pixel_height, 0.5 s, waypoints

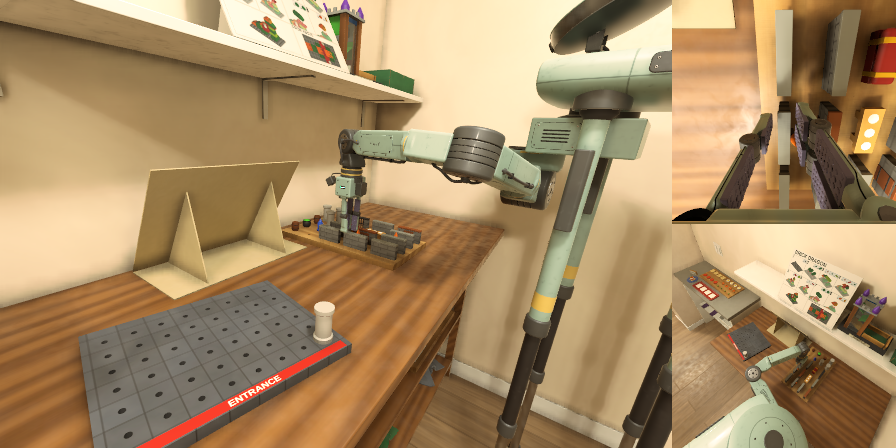R 51 271 906, 0 100 0, 59 0 81, 26. Base. Camera 355, 2 28 96, 100 -6 0

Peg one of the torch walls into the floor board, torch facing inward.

R346231061500500500500 B500500500
